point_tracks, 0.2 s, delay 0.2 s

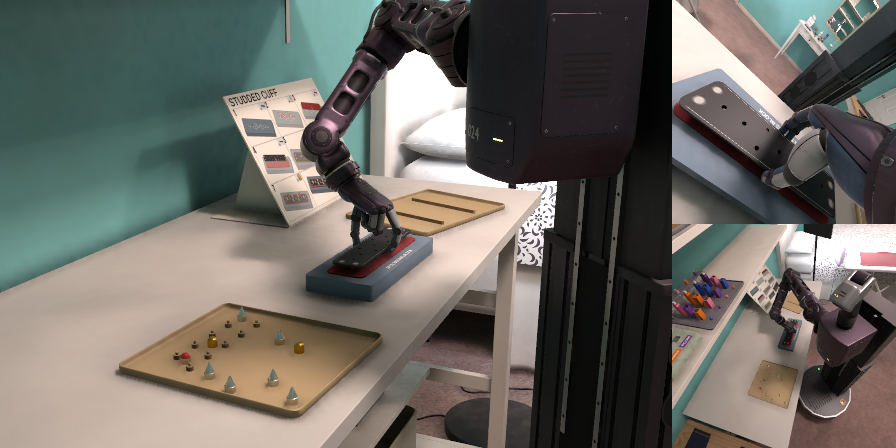R 68 33 1428, 2 97 24, 90 8 -42, 52, tips 12 5 105, 20 70 106, 5 70 105, -8 35 49, -18 34 45. Base. Camera 475, 0 -96 -27
0: (373.4, 174.4, 1.399)
1: (355.1, 240.1, 1.443)
2: (393.5, 244.0, 1.413)
3: (0.012, 0.005, 0.105)
4: (0.020, 0.070, 0.106)
5: (0.005, 0.070, 0.105)
6: (-0.008, 0.035, 0.049)
7: (-0.018, 0.034, 0.045)
base: (0.000, 0.000, 0.000)

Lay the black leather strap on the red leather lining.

0: (374.0, 177.0, 1.399)
1: (359.5, 243.0, 1.440)
2: (390.2, 246.2, 1.416)
3: (0.013, 0.012, 0.105)
4: (0.020, 0.067, 0.105)
5: (0.005, 0.067, 0.105)
6: (-0.008, 0.035, 0.048)
7: (-0.017, 0.034, 0.045)
